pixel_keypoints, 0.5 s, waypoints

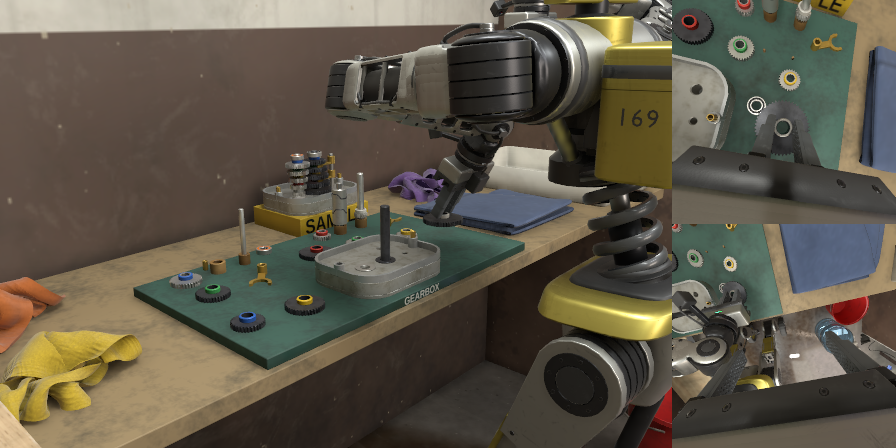R 365 -276 1213, 3 96 28, 72 -22 66, 110. L 210 -29 1248, -32 74 60, 72 -22 66, 24. Base. Camera 1228, -3 -96 -28

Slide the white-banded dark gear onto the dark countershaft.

R693184500 L580342360556427363548430374 B500500500
